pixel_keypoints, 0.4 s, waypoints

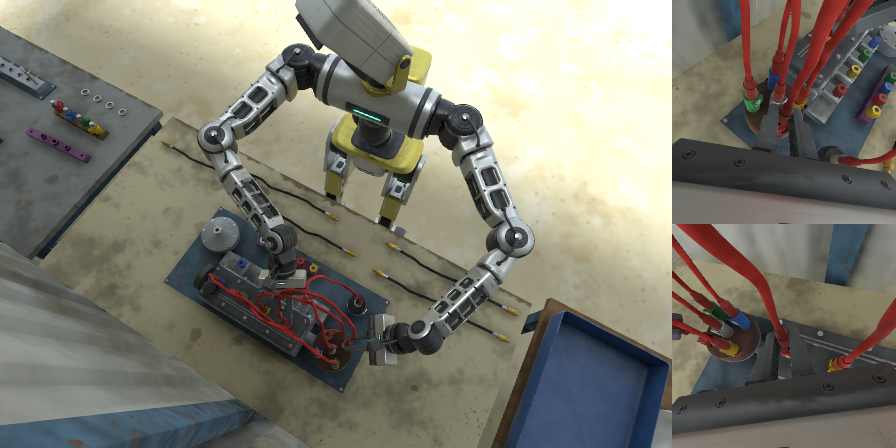R -129 233 992, 0 95 32, -100 0 -1, 14. L 34 295 979, -76 25 60, 0 -92 39, 14. Base. Camera 1176, 1 -38 -92

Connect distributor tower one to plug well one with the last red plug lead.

R447575520453639519445639519 L551671520512670517512682523 B500500500
